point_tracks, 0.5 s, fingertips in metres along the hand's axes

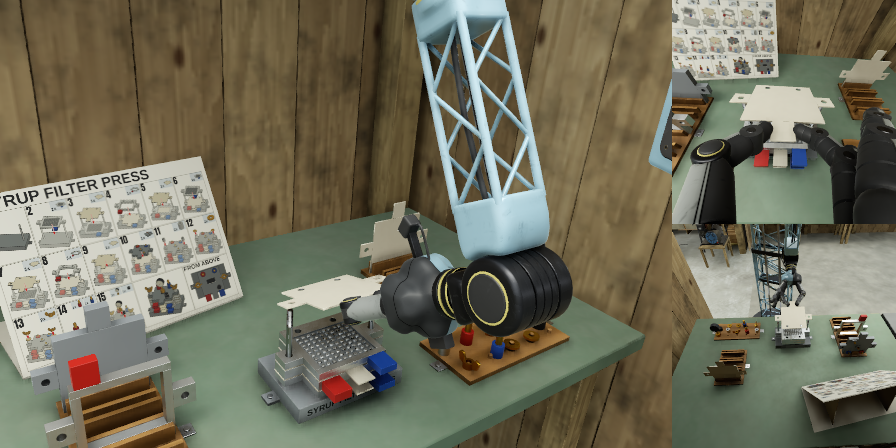R 50 110 824, -48 16 86, 84 -19 50, 25, tips 0 -26 175, 30 108 170, 0 22 177, -30 98 176. Base. Camera 1481, 6 -91 -40
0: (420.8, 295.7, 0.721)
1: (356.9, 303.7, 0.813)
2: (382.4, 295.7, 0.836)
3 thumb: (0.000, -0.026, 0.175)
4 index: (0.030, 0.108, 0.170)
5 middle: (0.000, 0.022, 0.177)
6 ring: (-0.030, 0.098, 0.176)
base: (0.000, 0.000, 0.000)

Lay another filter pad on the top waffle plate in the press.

0: (417.6, 306.2, 0.731)
1: (358.3, 310.2, 0.827)
2: (375.4, 304.7, 0.842)
3 thumb: (0.000, -0.001, 0.165)
5 middle: (0.000, -0.015, 0.158)
